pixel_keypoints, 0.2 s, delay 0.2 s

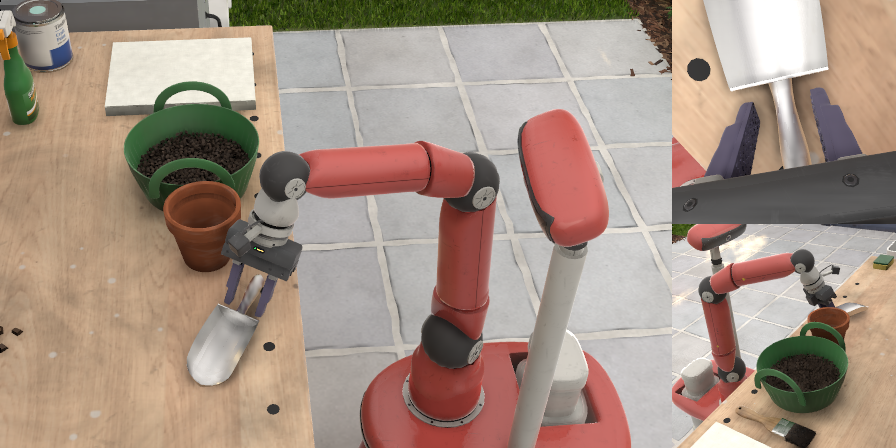R -142 123 1522, -30 86 41, -92 -37 11, 42. Camera 2030, 2 -74 -67

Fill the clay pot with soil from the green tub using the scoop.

R428527503425634503390612503
